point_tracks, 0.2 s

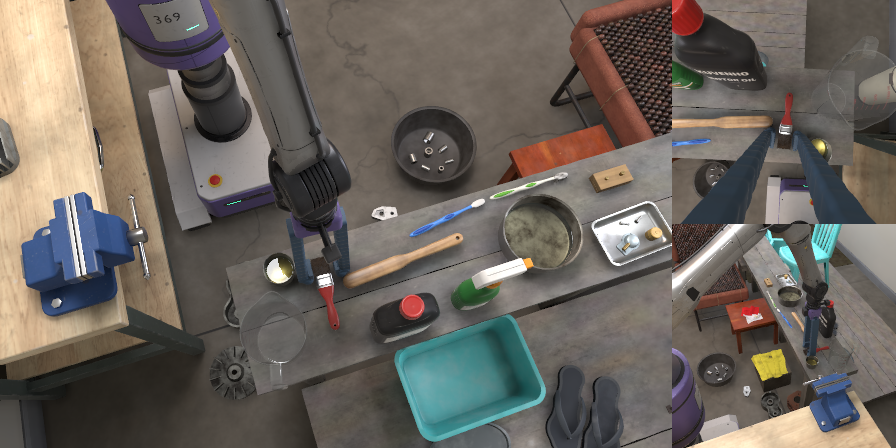R -28 90 1070, 2 37 93, -97 22 -7, 44. Camera 1793, -1 -32 -95
0: (319.0, 247.4, 0.958)
1: (336.8, 262.9, 1.072)
2: (306.5, 270.0, 1.067)

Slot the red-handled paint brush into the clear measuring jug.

0: (319.2, 247.9, 0.963)
1: (337.0, 263.4, 1.077)
2: (306.8, 270.4, 1.072)
